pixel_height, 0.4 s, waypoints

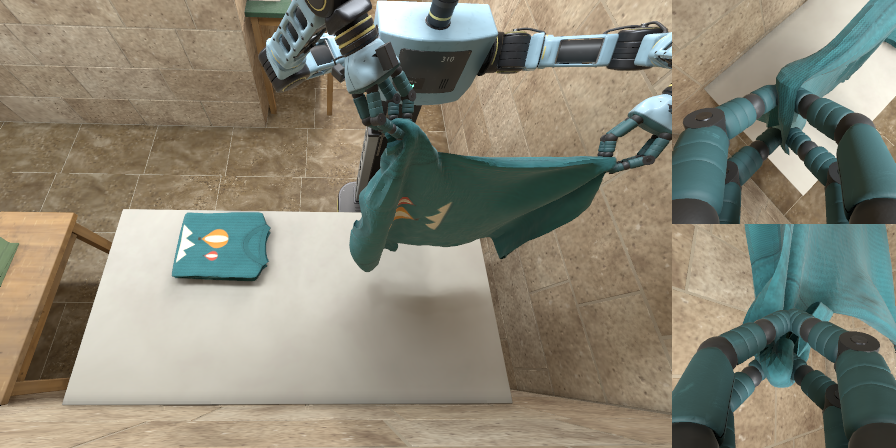R 114 405 359, 50 71 -50, 71 0 71, 0, tips 19 -1 130, 19 7 133, -19 4 132, -19 -14 132. L 560 495 359, -47 74 -48, -71 0 70, 0, tips 19 5 132, 19 -9 132, -19 -8 133, -19 8 133. Base. Camera 1226, 3 91 40, 100 -3 0

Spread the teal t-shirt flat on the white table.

R394118840500500500500t500536466i500450439m500451438r500552444 L618156751t500459463i500552439m500551438r500449438 B500500500
